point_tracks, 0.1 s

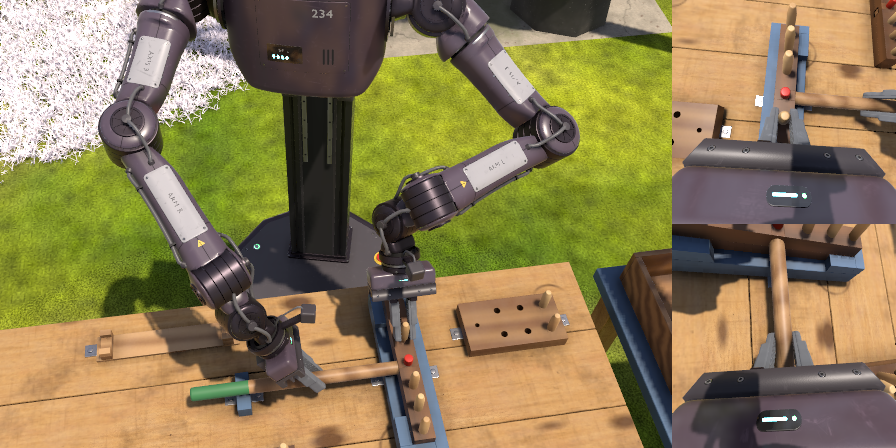R -35 269 1307, 56 60 58, 15 61 -78, 23. L 120 190 1313, 8 96 28, -99 12 -10, 15. Camera 1250, 1 -60 -80
0: (273.4, 342.0, 1.238)
1: (313.5, 367.6, 1.324)
2: (316.5, 386.5, 1.290)
10: (399.4, 266.9, 1.279)
11: (393.7, 332.5, 1.311)
12: (413.1, 329.9, 1.315)

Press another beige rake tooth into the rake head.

0: (274.2, 341.7, 1.238)
1: (315.1, 372.1, 1.315)
2: (316.6, 381.0, 1.299)
10: (399.3, 269.8, 1.288)
11: (397.7, 334.3, 1.321)
12: (408.8, 332.8, 1.323)
